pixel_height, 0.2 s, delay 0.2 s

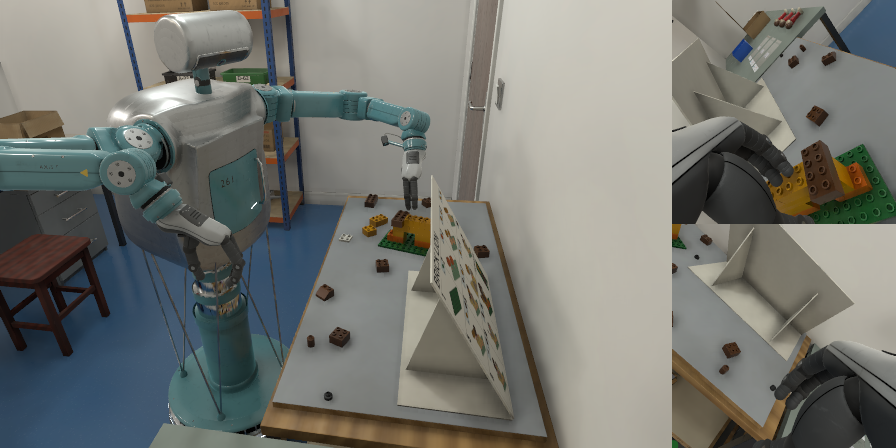R -226 434 647, 0 100 0, 98 0 -18, 43, tips 15 18 125, 21 76 125, 4 76 125. L 188 527 1122, 6 100 -2, 14 1 99, 42, tips 15 -18 124, 21 -75 125, 4 -75 125. Base. Camera 659, -2 47 88, 100 4 0

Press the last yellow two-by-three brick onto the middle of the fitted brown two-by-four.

R215274226500500500500i500500500m500500500 L389193128500450504501t500501500i500500500m500500500 B500500500
